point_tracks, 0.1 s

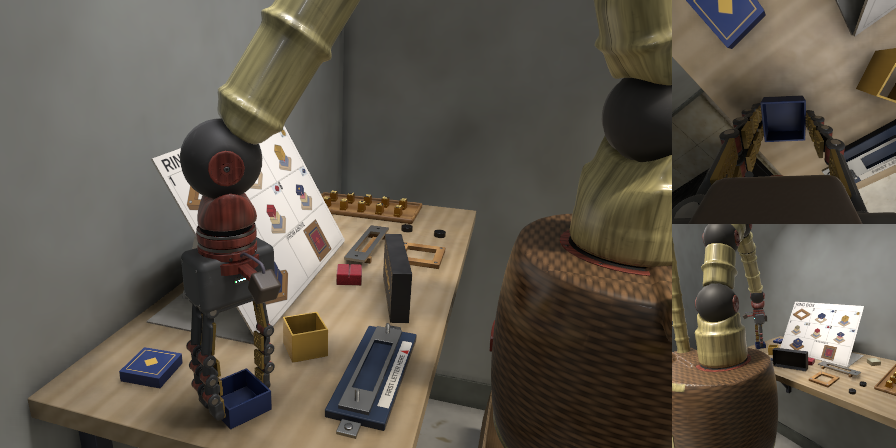R -119 193 655, -1 94 35, 77 -22 59, 56. Camera 444, 1 -94 -35
0: (230.1, 294.7, 0.613)
1: (207.4, 396.0, 0.633)
2: (263.2, 371.2, 0.678)

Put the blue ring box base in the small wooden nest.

0: (230.5, 292.9, 0.612)
1: (209.5, 393.6, 0.633)
2: (262.1, 370.3, 0.676)
